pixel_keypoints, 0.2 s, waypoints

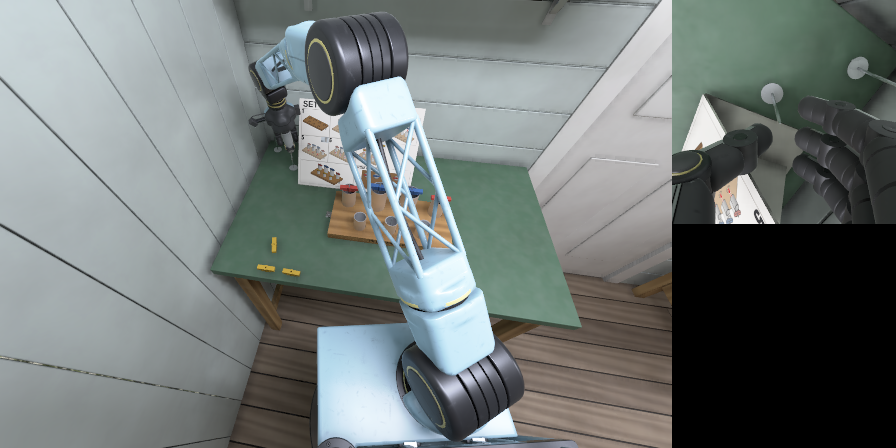R -174 -297 1004, 4 42 91, -30 -86 41, 20, tips 0 -23 176, 30 21 178, 0 20 178, -30 20 178. Base. Camera 746, 0 -58 -82

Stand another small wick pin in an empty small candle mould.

R445343504453387502451372506t500500500i500500500m500500500r500500500 B500500500
